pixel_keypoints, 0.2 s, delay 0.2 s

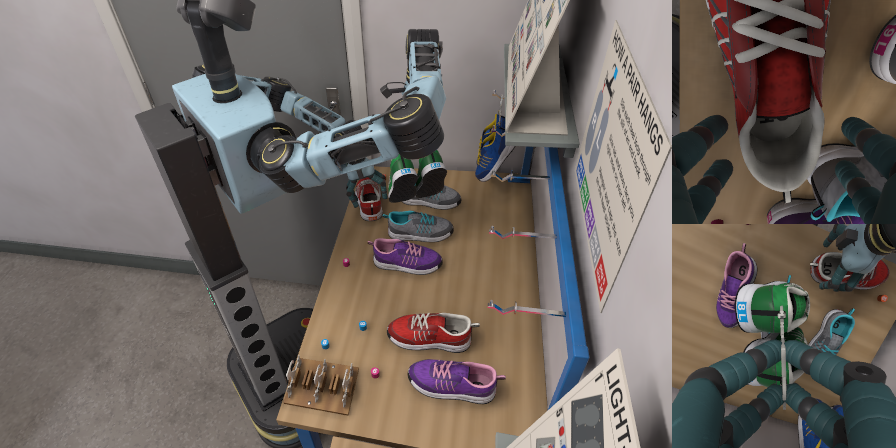R 200 -246 1237, 3 72 70, -15 -69 71, 0, tips 19 -6 131, 19 6 130, -19 6 131, -19 -6 130. L 107 -87 1529, 32 81 50, 95 -26 -18, 79, tips 18 48 131, 19 -47 131, -19 -47 131, -19 48 131. Base. Camera 1835, -12 -73 -67

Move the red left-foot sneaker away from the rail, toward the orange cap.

R589282502592350496587343501t500521489i500464468m500461469r500536470 L520385472546429473516442474t500500500i500499500m500500500r500500500 B500500500
